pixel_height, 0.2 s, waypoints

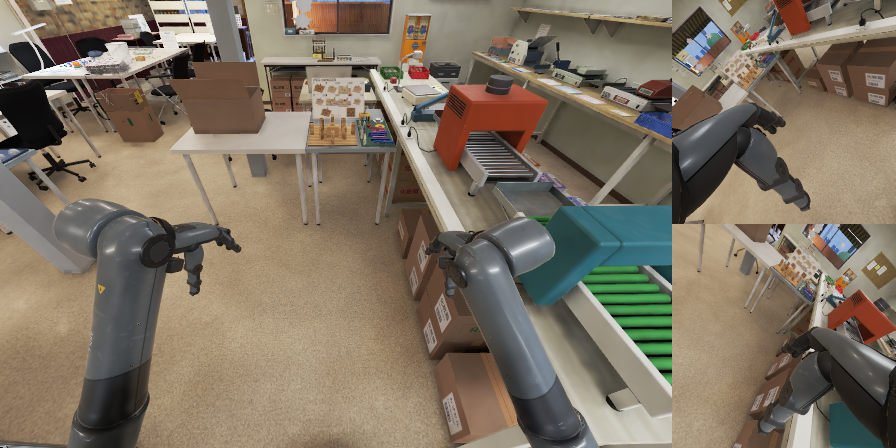R 239 463 349, 0 100 1, -1 -1 100, 96, tips 17 -13 122, 29 102 125, 6 107 125, -18 107 121. L -254 424 326, -1 100 -1, -33 -1 -94, 96, tips 17 13 122, 29 -106 123, 6 -107 125, -18 -107 121. Base. Head 0 43. Camera 767, 0 68 73, 100 0 0

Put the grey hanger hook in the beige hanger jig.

R440267303500500500500t500500500i501504498m500500500r500500500 L214264342500500500500 B509500499
